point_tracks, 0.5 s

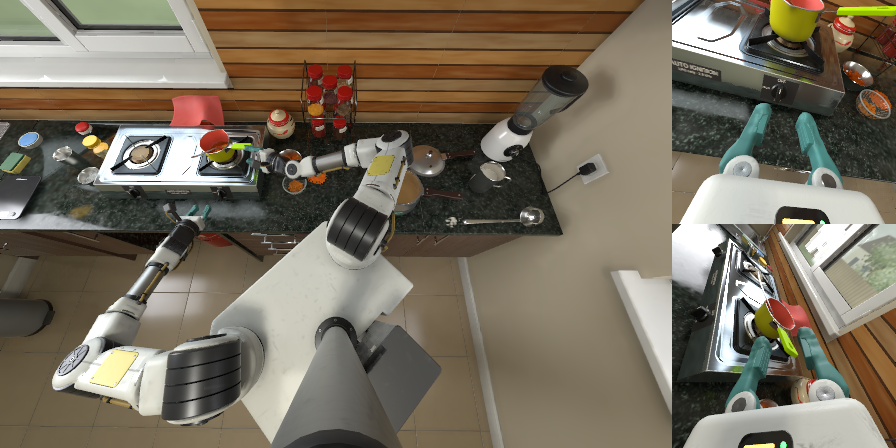R -300 -242 787, -90 -34 27, 10 -77 -63, 30. L -493 -54 821, 1 -67 74, 100 1 0, 29. Camera 913, 0 -36 -93
0: (277.8, 163.2, 0.754)
1: (250.5, 160.9, 0.803)
2: (248.5, 147.1, 0.771)
10: (183.7, 231.2, 0.732)
11: (207.1, 208.5, 0.821)
12: (193.8, 208.3, 0.821)

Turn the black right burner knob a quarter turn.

0: (282.4, 163.0, 0.749)
1: (254.5, 160.8, 0.797)
2: (252.5, 147.0, 0.766)
10: (198.6, 222.5, 0.811)
11: (218.3, 202.6, 0.900)
12: (206.1, 202.6, 0.900)
